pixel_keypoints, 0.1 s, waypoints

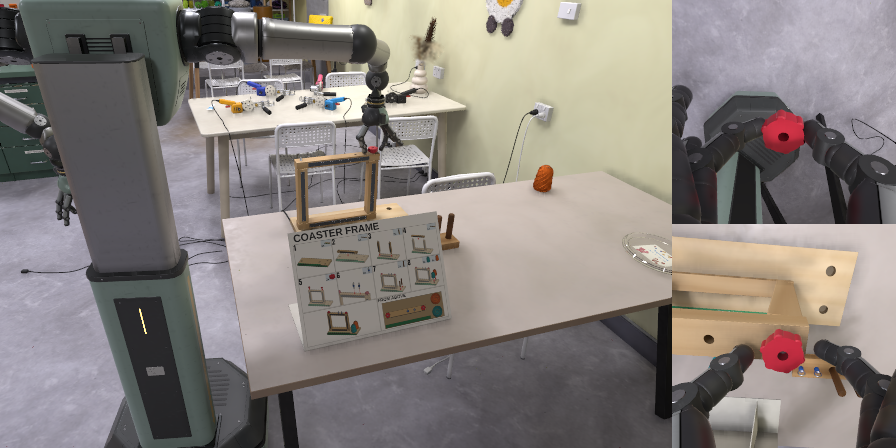R 131 -267 1604, -1 87 49, 90 -21 39, 48, tips 0 -34 145, 23 100 131, 0 32 147, -23 99 132. L -835 -56 1528, -1 75 67, 63 -51 58, 25, tips 0 23 144, 23 -78 145, 0 -20 146, -23 -78 145. Base. Camera 1594, 1 -87 -49

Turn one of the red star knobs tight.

R538333500531385503541383497t500513500i500502498m500487500r500503497 L237430501255470498246477503t500493498i500499500m500512496r500500500 B500500500
